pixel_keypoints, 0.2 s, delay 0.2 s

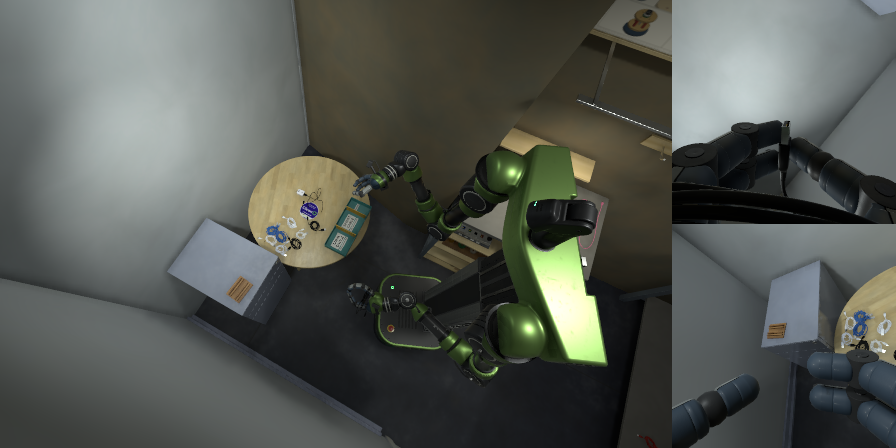R 72 -133 1326, -81 32 48, 24 -57 79, 30, tips 0 -24 129, 12 23 131, -12 23 131. L 61 276 1373, -89 -45 9, -43 89 13, 1, tips 0 11 144, 12 -7 146, -12 -8 146. Base. Camera 1984, 1 -36 -93

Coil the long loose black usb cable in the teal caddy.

R543432500516455496518444503t500500501i500500500m500499499 L540611508513602495514599500t500486493i500511495m500512494 B500500500
